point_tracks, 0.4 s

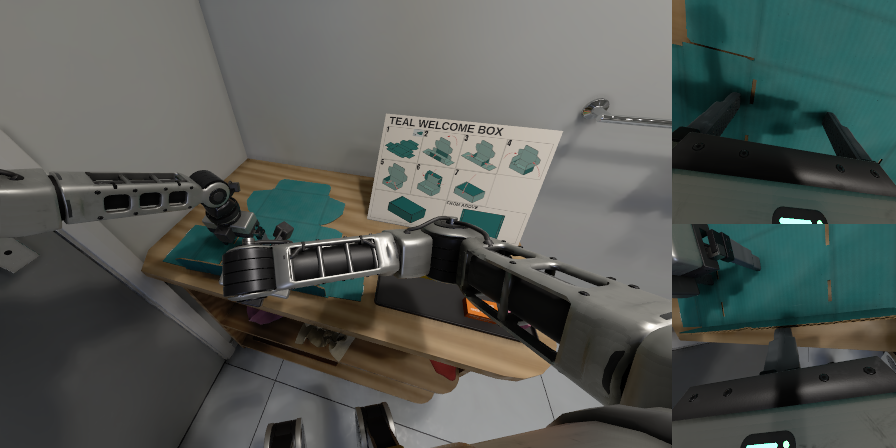R -152 120 475, -21 29 93, 96 26 14, 0. L -246 53 614, 3 59 81, 98 14 -14, 110. Base. Head -8 46. Camera 493, 0 -70 -72
0: (257.2, 276.0, 0.362)
1: (258.7, 278.7, 0.473)
2: (268.1, 280.8, 0.476)
10: (226.7, 215.5, 0.517)
11: (267.3, 246.2, 0.605)
12: (223.6, 238.7, 0.623)
base: (0.000, 0.000, 0.000)
head: (-0.144, 0.799)

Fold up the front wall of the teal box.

0: (271.6, 252.8, 0.404)
1: (268.4, 265.2, 0.510)
2: (277.1, 267.6, 0.513)
10: (227.2, 218.3, 0.521)
11: (267.2, 249.0, 0.608)
12: (224.0, 241.0, 0.627)
head: (-0.146, 0.796)
